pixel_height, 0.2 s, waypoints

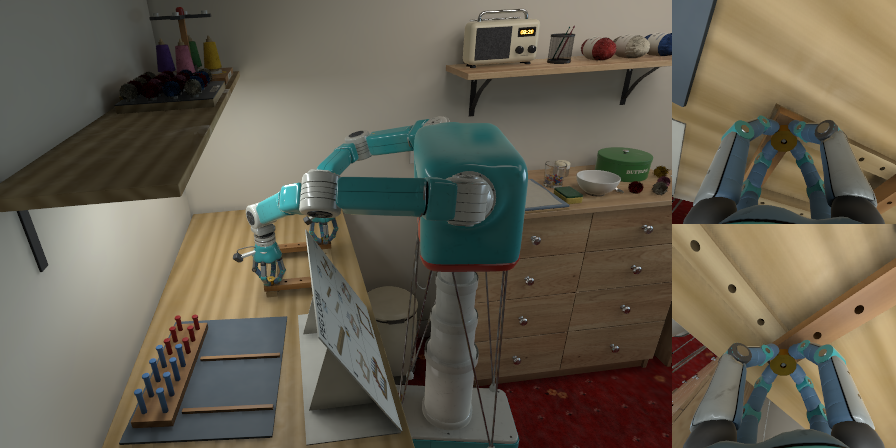R -75 743 1406, 2 100 -1, -24 1 97, 20, tips 0 -17 122, 16 0 122, 0 17 123, -17 0 123. L -231 743 1164, 0 100 0, -98 0 20, 19, tips 0 16 123, 16 0 122, 0 -17 122, -17 0 123. Base. Camera 792, -2 44 90, 100 5 0

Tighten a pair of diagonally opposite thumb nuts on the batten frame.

R324238050501549499485t500518489i475500484m500473483r528500481 L269278050500549500485t500474482i465500473m500535473r535500473
